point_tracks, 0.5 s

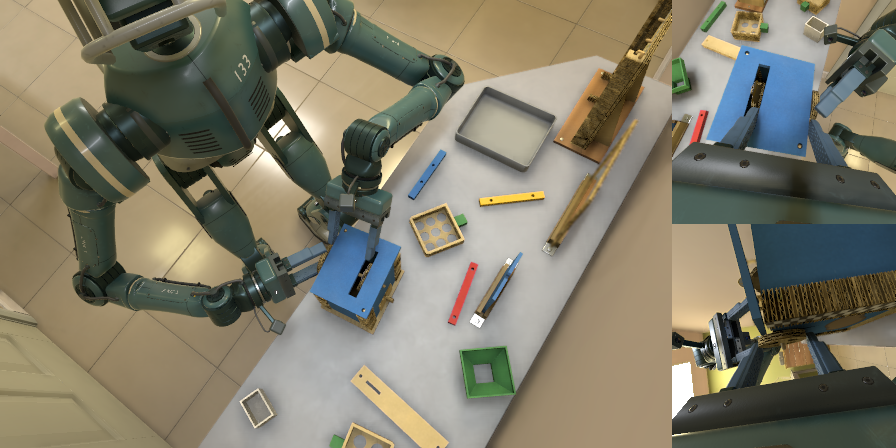R -29 65 966, 89 -43 16, 7 49 87, 61. L 29 38 927, -11 84 53, -85 -35 39, 69. Base. Camera 1045, -11 -35 -93
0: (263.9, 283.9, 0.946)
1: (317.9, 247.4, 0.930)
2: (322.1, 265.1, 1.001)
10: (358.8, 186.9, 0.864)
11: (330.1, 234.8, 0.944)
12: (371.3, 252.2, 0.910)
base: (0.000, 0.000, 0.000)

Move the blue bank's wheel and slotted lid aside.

0: (264.7, 284.8, 0.950)
1: (319.3, 249.7, 0.940)
2: (322.0, 265.7, 1.005)
10: (360.2, 182.4, 0.848)
11: (329.8, 231.8, 0.926)
12: (371.0, 249.3, 0.894)
